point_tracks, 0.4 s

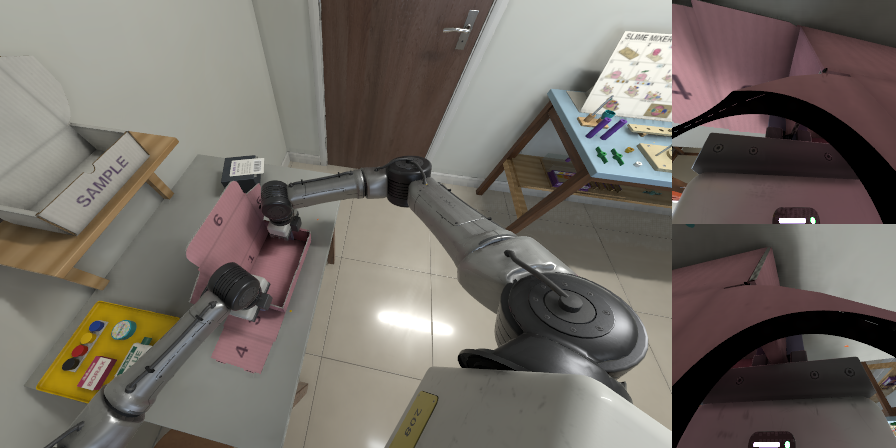R -150 30 706, 0 52 86, 25 -83 50, 9. L -206 215 601, 0 52 85, 25 -83 50, 3. Base. Camera 641, 0 -52 -85
0: (279.5, 211.1, 0.603)
1: (285.8, 236.6, 0.698)
2: (289.1, 228.7, 0.713)
10: (242.9, 291.5, 0.499)
11: (260.2, 298.9, 0.607)
12: (256.6, 307.4, 0.596)
base: (0.000, 0.000, 0.000)

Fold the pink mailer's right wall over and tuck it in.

0: (281.3, 214.5, 0.617)
1: (287.4, 238.8, 0.713)
2: (290.5, 231.4, 0.727)
10: (244.0, 292.5, 0.503)
11: (260.9, 300.1, 0.610)
12: (257.8, 307.6, 0.600)
